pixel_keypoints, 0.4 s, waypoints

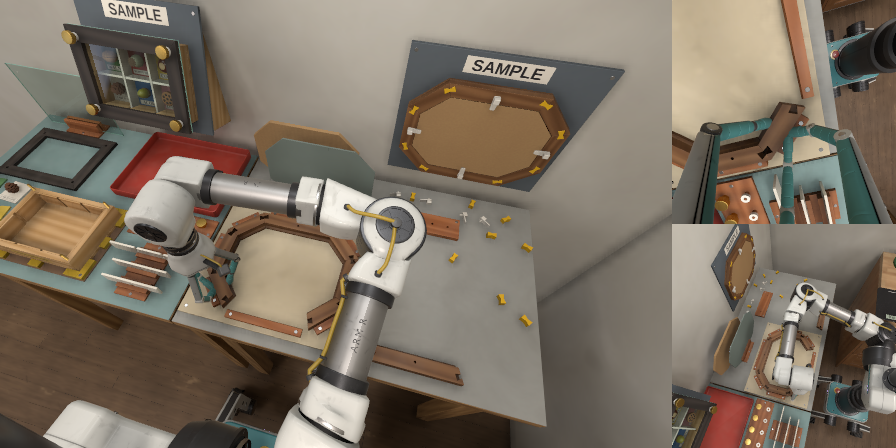R -272 144 747, -1 55 84, -85 43 -29, 20, tips 0 -27 199, 5 10 195, -5 10 195. Base. Camera 1583, 1 -55 -84

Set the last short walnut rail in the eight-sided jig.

R363557502386588499375596504t500499500i501500500m499500500 B500500500
